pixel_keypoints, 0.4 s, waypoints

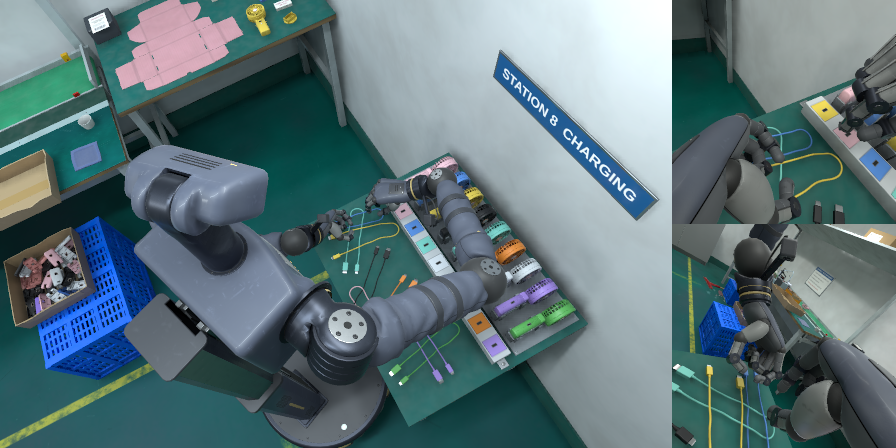R 111 -35 1220, -27 41 87, -95 -23 -19, 7, tips 15 30 125, 15 63 125, 6 43 75, -10 40 67, -22 39 59. L 52 16 1275, 82 30 48, 8 78 -62, 8, tips 17 -30 107, 18 -64 108, 6 -43 74, -10 -41 64, -22 -40 58. Base. Camera 1224, -14 -45 -88

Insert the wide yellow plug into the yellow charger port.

R554450501543483501532478500t500500500i500500500m500500500r500500499l500499501 L479485487500516516497501517t500501499i500499500m500500500r500501501l500501502 B500500500
